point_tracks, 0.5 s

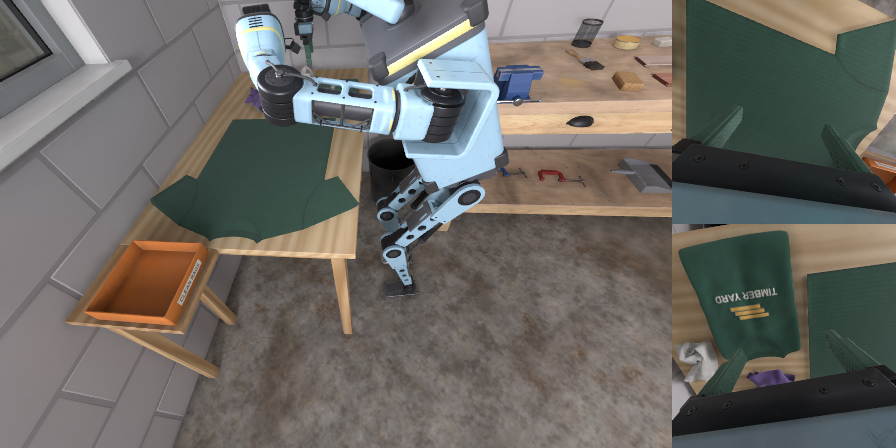R -106 -691 1147, 8 62 78, 1 78 -62, 110. L -189 -409 906, 8 63 77, 1 77 -63, 110. Base. Camera 1481, -8 -63 -77
0: (304.3, 19.3, 1.053)
1: (309.8, 48.0, 1.187)
2: (308.3, 60.8, 1.106)
10: (266.8, 56.2, 0.814)
11: (274.1, 106.9, 0.865)
12: (279.1, 87.3, 0.948)
base: (0.000, 0.000, 0.000)

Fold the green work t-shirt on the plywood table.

0: (305.2, 22.0, 1.056)
1: (311.6, 50.5, 1.187)
2: (308.1, 62.9, 1.112)
10: (270.5, 60.4, 0.814)
11: (278.2, 110.1, 0.866)
12: (280.6, 91.9, 0.945)
